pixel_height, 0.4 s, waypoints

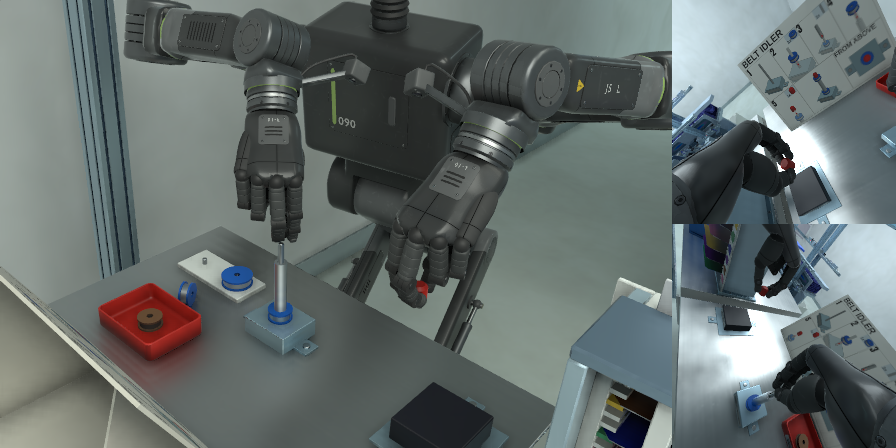R -41 434 747, 1 100 -4, 7 -4 -100, 0, tips 15 42 124, 24 50 125, 6 52 125, -10 40 65, -22 39 59. L 103 405 595, 0 100 0, 66 0 75, 10, tips 16 -34 124, 24 -59 125, 7 -59 125, -10 -43 56, -22 -42 51. Camera 588, 2 49 87, 100 -5 0

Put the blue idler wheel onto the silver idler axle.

R206211151500515500501t500503499i499498500m500499500r499501495l501501497 L418286183500500500490t500493498i499504499m500504498r500500500l501500500
